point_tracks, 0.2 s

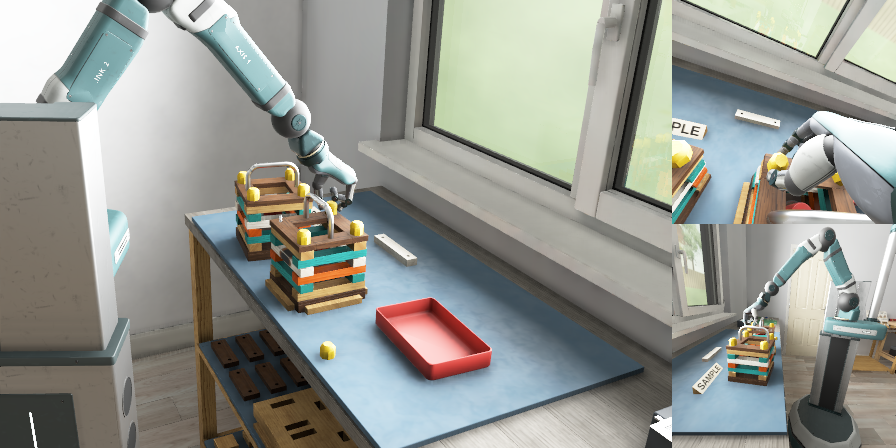R -10 -40 1504, -17 78 61, 98 10 14, 11, tips 15 28 124, 16 64 125, 7 44 73. Base. Camera 714, 3 -92 -38
0: (340.0, 157.4, 1.431)
1: (323.2, 203.6, 1.501)
2: (337.6, 205.1, 1.506)
3: (0.015, 0.028, 0.124)
4: (0.016, 0.064, 0.125)
5: (0.007, 0.044, 0.073)
base: (0.000, 0.000, 0.000)

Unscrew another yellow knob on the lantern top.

0: (339.7, 150.4, 1.459)
1: (326.7, 204.0, 1.501)
2: (335.1, 203.8, 1.510)
3: (0.020, 0.067, 0.106)
4: (0.022, 0.028, 0.106)
5: (0.007, 0.044, 0.070)
